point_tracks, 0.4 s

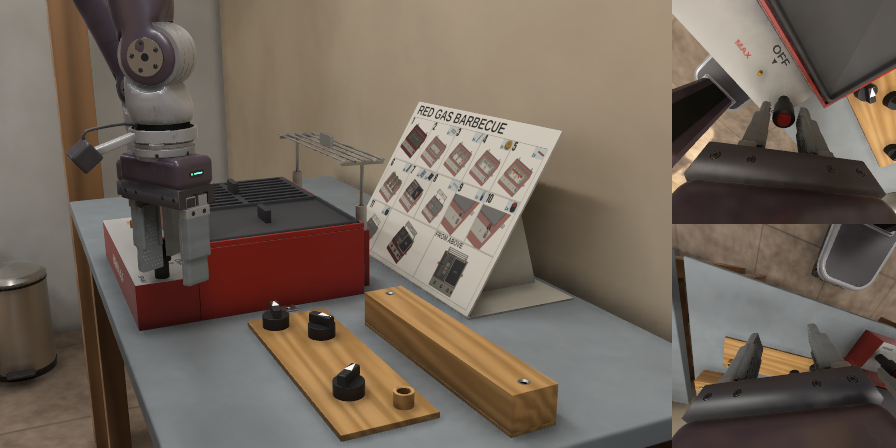R -178 45 838, 1 96 26, -78 -16 61, 64. L -251 28 1100, 1 96 27, 92 9 -38, 38. Base. Camera 439, -2 -96 -27
0: (164.0, 155.1, 0.806)
1: (197.5, 271.9, 0.812)
2: (146.9, 257.1, 0.863)
10: (152.4, 159.8, 1.068)
11: (175.9, 244.9, 1.089)
12: (142.1, 240.6, 1.111)
base: (0.000, 0.000, 0.000)

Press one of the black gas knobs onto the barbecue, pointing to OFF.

0: (222.1, 156.9, 0.905)
1: (259.8, 256.9, 0.926)
2: (195.9, 251.9, 0.949)
10: (146.8, 122.1, 1.084)
11: (178.5, 207.0, 1.103)
12: (128.0, 202.8, 1.130)
